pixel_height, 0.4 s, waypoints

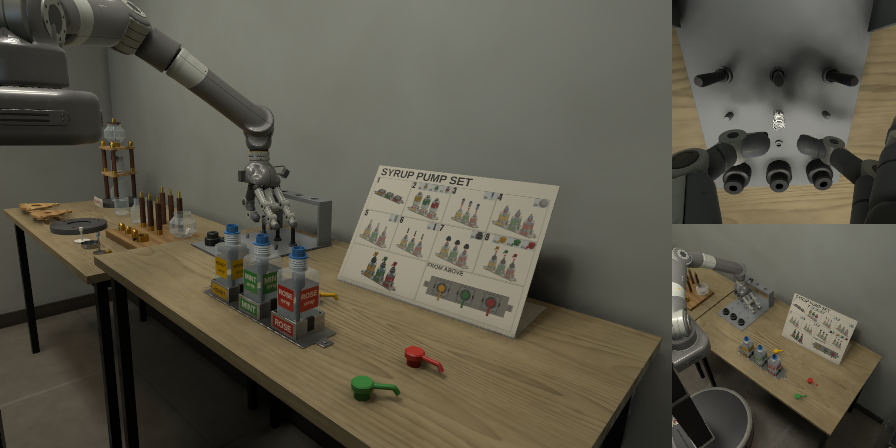R -208 306 1273, 3 100 -5, 65 -6 -76, 28, tips 0 -27 157, 30 122 159, 0 24 160, -30 125 157. Base. Camera 381, 1 23 97, 100 -3 0

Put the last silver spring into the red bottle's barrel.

R260234033502501500501t500500500i500504496m500500500r500499500 B500500500
